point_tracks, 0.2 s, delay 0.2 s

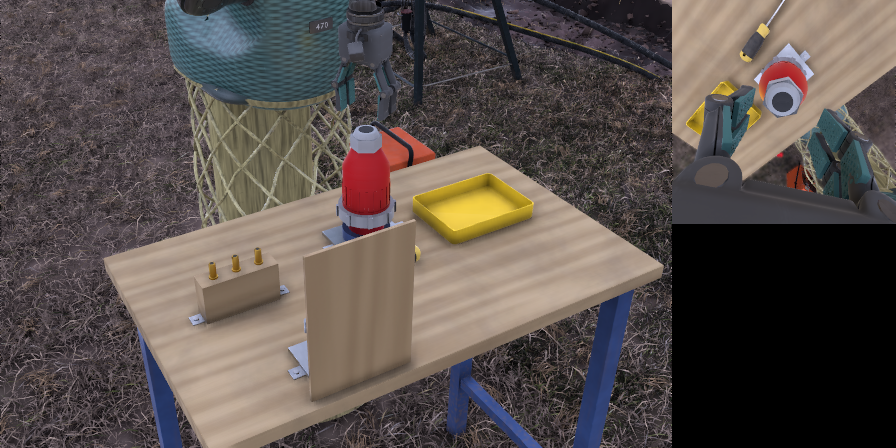R 54 -216 1484, 3 84 55, -86 -26 44, 72. Base. Camera 913, -2 -84 -54
0: (364.5, 38.0, 1.418)
1: (387.7, 107.5, 1.463)
2: (342.9, 97.3, 1.504)
base: (0.000, 0.000, 0.000)

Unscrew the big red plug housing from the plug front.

0: (364.2, 70.7, 1.441)
1: (387.2, 137.9, 1.486)
2: (342.8, 127.3, 1.527)
